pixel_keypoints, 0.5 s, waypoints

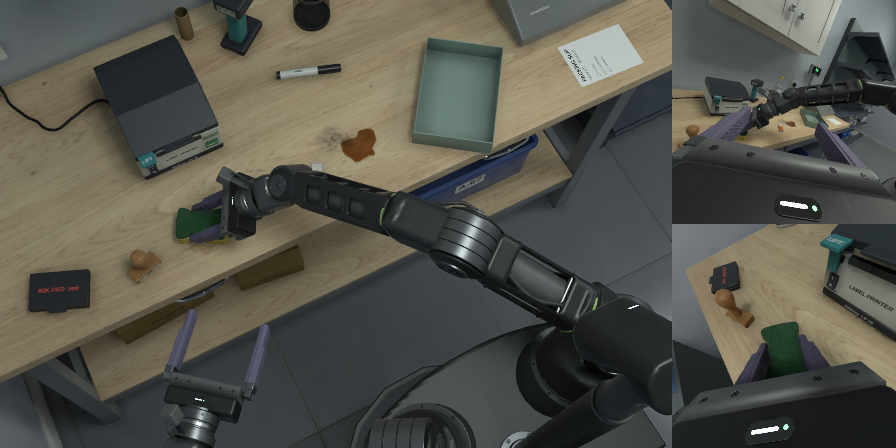R -263 -1 1672, -72 26 65, 1 -93 37, 50. L -173 162 1389, 24 -87 42, 97 18 -17, 110. Camera 1577, 0 -37 -93

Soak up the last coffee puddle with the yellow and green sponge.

R416448494374493497378447495 L369757501
